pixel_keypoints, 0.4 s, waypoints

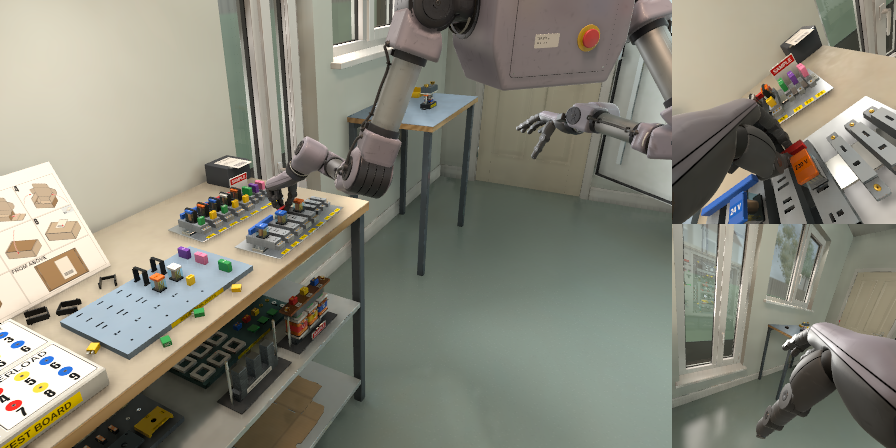R 565 -243 1474, -46 59 67, -7 -77 63, 96, tips 15 -12 123, 26 105 124, 5 106 125, -16 106 122, -40 102 103. L -155 -52 1495, -2 87 49, 86 26 -44, 3, tips 15 -38 124, 21 -57 125, 5 -56 124, -12 -43 56, -28 -40 50. Base. Camera 655, -3 -90 -44

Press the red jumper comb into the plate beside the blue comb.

R722330499697395499685356499i500500500r500500500 L447421501451478502446476499t501489496i500505498m500505498r500501500l500501501 B500500500
